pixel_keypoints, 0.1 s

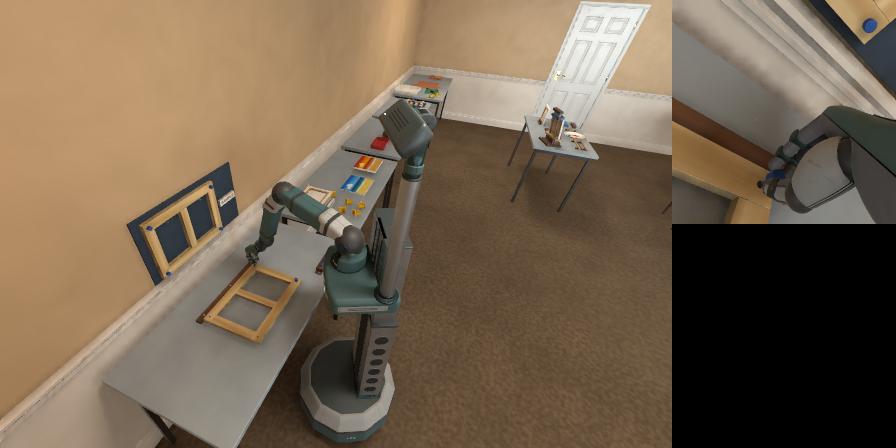R -455 205 1683, -4 79 61, -81 -38 44, 9, tips 15 33 124, 22 57 125, 4 57 125. Base. Camera 1268, 4 -79 -61

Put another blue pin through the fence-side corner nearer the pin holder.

R414531502418556504416554499t500512496i499491497m501495498 B500500500
